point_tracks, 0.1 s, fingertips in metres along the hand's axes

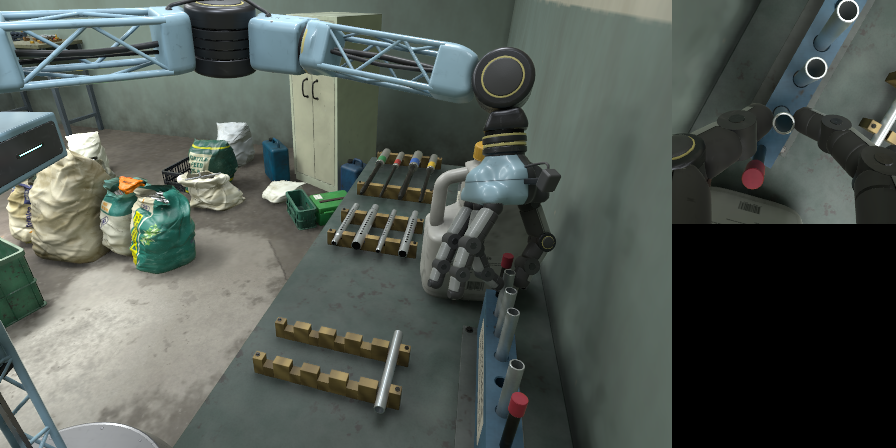R 254 75 618, 6 99 9, -99 7 -15, 14, tips 0 -21 176, 30 95 176, 0 17 178, -30 99 175. Camera 1364, 0 -87 -49
0: (504.5, 192.7, 0.608)
1: (517.0, 272.9, 0.621)
2: (495.7, 274.9, 0.615)
3 thumb: (0.000, -0.021, 0.176)
4 index: (0.030, 0.095, 0.176)
5 middle: (0.000, 0.017, 0.178)
6 ring: (-0.030, 0.099, 0.175)

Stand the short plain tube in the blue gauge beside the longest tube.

0: (504.3, 191.7, 0.607)
1: (518.8, 271.7, 0.620)
2: (493.6, 274.2, 0.614)
3 thumb: (0.000, -0.025, 0.176)
4 index: (0.030, 0.098, 0.175)
5 middle: (0.000, 0.021, 0.178)
6 ring: (-0.030, 0.102, 0.174)
